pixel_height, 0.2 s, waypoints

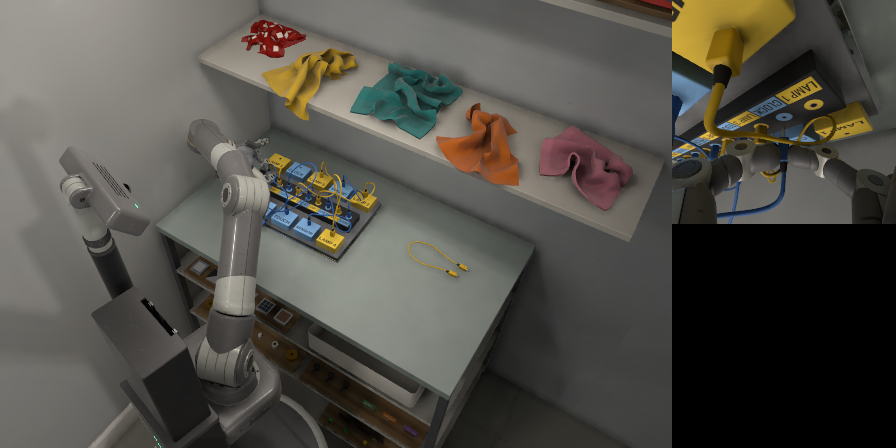R -210 1304 1401, 63 74 24, -29 -7 96, 5, tips 0 -15 157, 30 124 157, 0 13 159, -30 120 161. Base. Camera 1381, 0 74 67, 100 0 0

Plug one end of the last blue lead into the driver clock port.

R270173069500500500495t500513493i500502498m500479488r500502498 B500500500
